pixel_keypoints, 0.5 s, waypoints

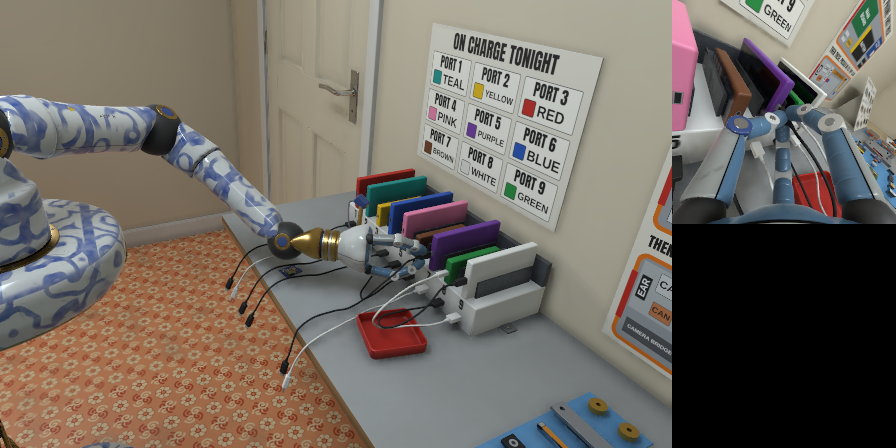R 153 57 932, 99 10 -12, -16 46 -88, 3, tips 0 -4 144, 11 4 147, -12 5 146. Base. Camera 1367, 4 -88 -47

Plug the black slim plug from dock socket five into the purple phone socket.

R519533502581540500582547505t500509495i479491487m521491487
